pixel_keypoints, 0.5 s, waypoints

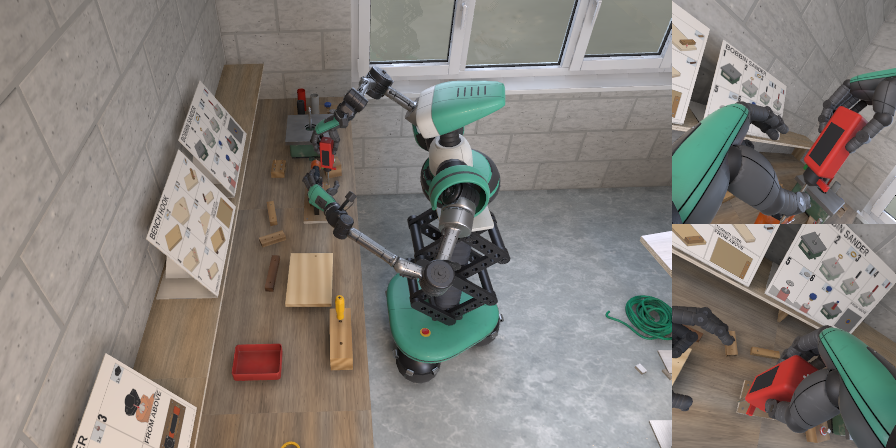R -33 -254 1810, 4 74 67, -97 -12 19, 36, tips 15 22 124, 21 72 125, 4 73 125, -13 70 122, -28 68 109. L -41 -155 1788, 14 -59 80, 92 37 12, 74, tips 15 -2 124, 23 -91 125, 6 -91 125, -10 -40 66, -22 -39 60. Base. Camera 2256, -3 -73 -69

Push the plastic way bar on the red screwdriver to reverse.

R487344499495390500484389498t502540484i499475492m500487496r500493498l500500500 L481461499501440500473423499t500500500i500500500m500500500r500500500l500500500 B500500500
